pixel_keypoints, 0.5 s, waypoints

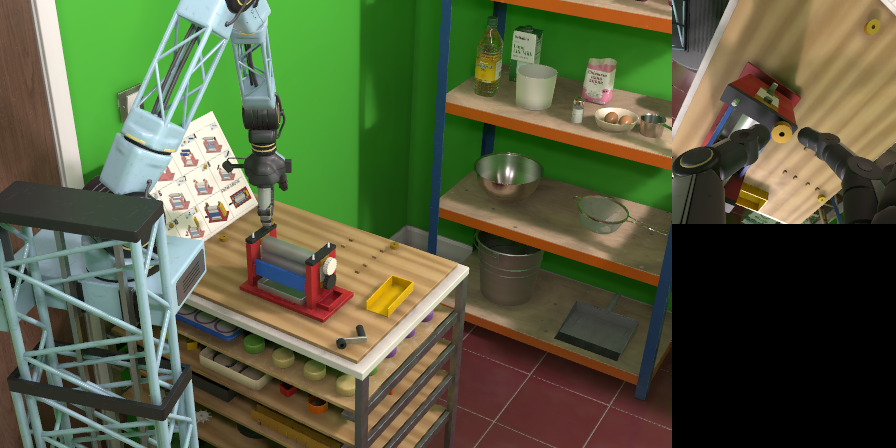R -169 -25 2304, 2 85 52, 4 -52 85, 30, tips 0 -28 176, 30 125 157, 0 26 178, -30 123 158. Base. Camera 1347, 0 -86 -51

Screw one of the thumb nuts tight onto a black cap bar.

R430421501439488505425481495t500500500i500500500m500500500r500503498 B500500500
